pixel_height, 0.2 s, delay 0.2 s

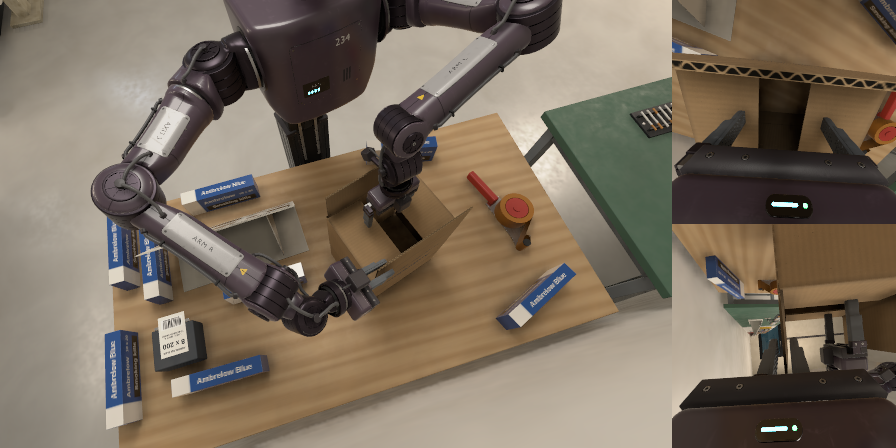R 85 701 185, 75 42 50, -55 -1 83, 16. L 110 761 352, 0 100 0, 83 0 56, 110. Base. Camera 1069, -2 92 38, 100 3 0

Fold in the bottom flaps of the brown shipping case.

R383269367499500500484 L387209306500500500499 B500500500
